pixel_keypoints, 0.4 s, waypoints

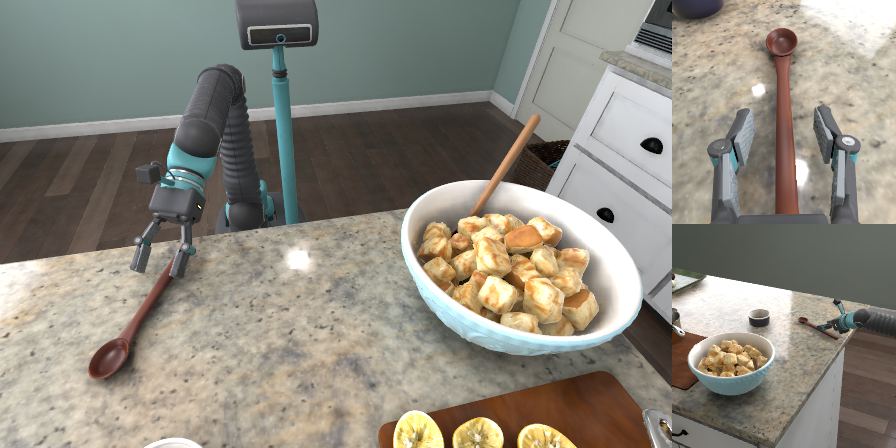R -284 69 584, -15 94 -32, -99 -12 11, 54. Camera 1401, 2 -74 -67

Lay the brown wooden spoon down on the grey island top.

R348395506361499502295486510
